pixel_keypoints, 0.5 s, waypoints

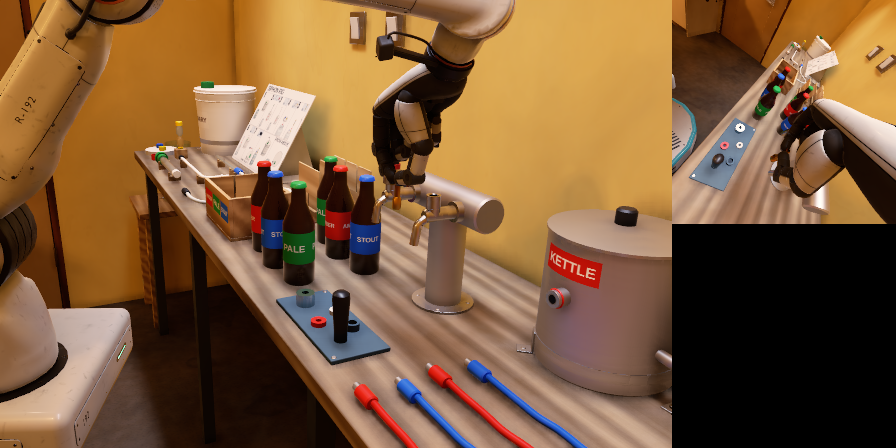R 94 -58 906, -1 95 31, -37 -29 88, 0, tips 24 54 154, 27 78 157, 9 62 91, -14 59 81, -31 59 73. Base. Camera 467, 1 -95 -31

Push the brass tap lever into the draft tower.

R604283505602407506595402506t503519489i504480488m500502498r499502499l500500499 B500500500
